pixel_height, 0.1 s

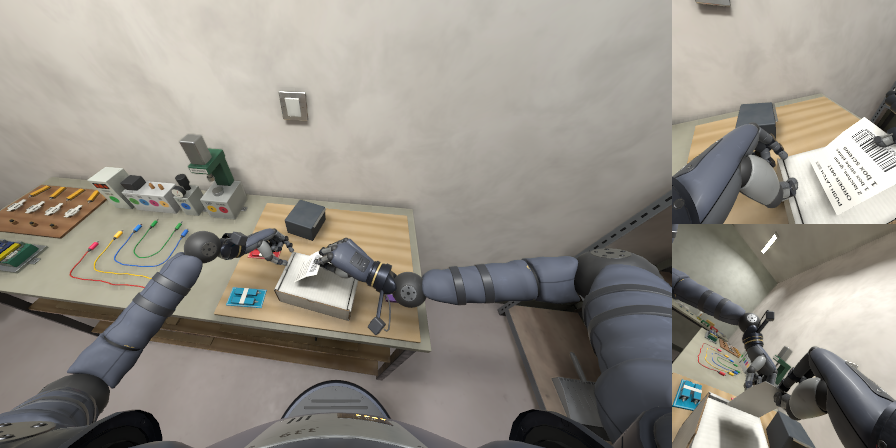R -42 488 301, -68 62 39, -55 -79 28, 0, tips 15 39 124, 17 49 125, 6 46 63, -10 43 56, -22 42 51. L -144 556 365, 60 79 -14, -26 3 -96, 17, tips 15 -24 124, 15 -70 126, 6 -44 74, -10 -41 66, -21 -39 60. Base. Head 0 49. Camera 684, 0 75 66, 100 0 0

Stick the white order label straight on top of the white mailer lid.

R319261191t503512496i501493497m500500500r500499500l500500500 L286254128t500500500i500500500m500500499r500500500l500500500 B500500500 E501500
